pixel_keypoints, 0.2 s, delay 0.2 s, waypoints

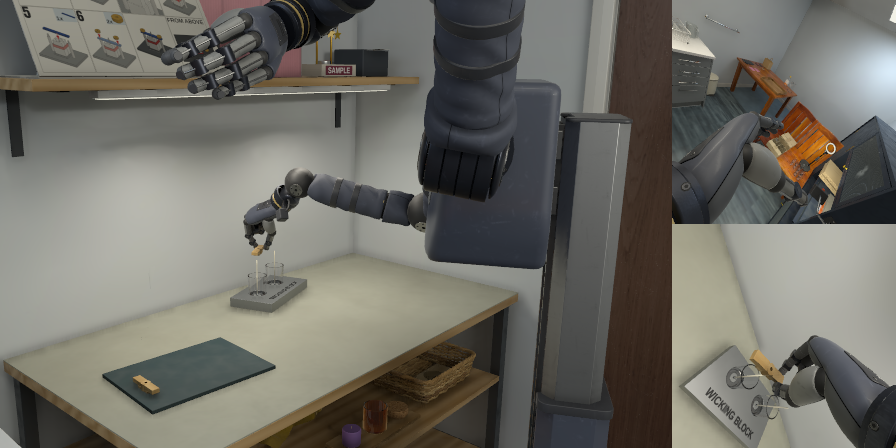R -193 53 1731, -1 80 61, -98 -12 14, 4, tips 15 33 125, 16 59 125, 7 45 63, -10 42 56, -22 42 51. L -169 -177 719, -88 44 -20, -33 -25 91, 96, tips 15 12 123, 21 -106 124, 4 -106 125, -13 -107 122, -28 -104 102. Base. Camera 609, 1 -97 -23

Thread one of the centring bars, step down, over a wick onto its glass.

R431460555440515552435513553t501510497i501491497m500500500r500500500l501499500 L442190500 B500500500
